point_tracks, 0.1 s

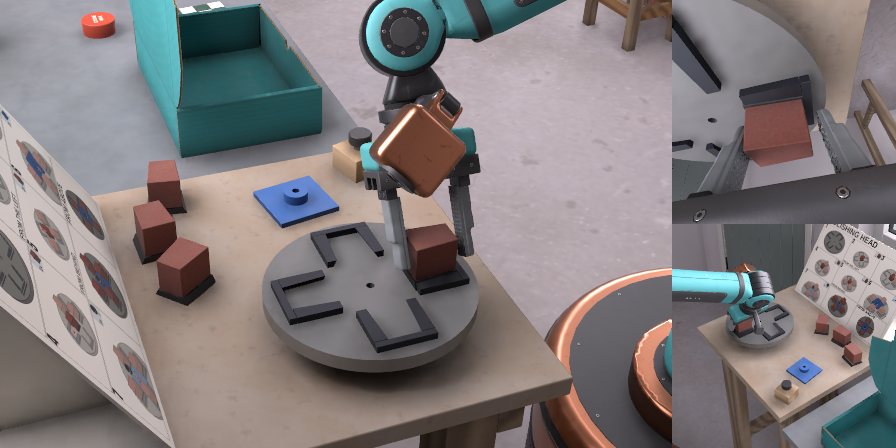R 101 28 1077, 16 98 12, 94 -18 29, 61. Camera 725, 1 -81 -58
0: (415.8, 135.0, 1.063)
1: (397.0, 257.3, 1.066)
2: (468.0, 242.3, 1.089)

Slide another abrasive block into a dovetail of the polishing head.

0: (414.8, 131.1, 1.060)
1: (396.2, 253.7, 1.063)
2: (467.4, 238.6, 1.086)
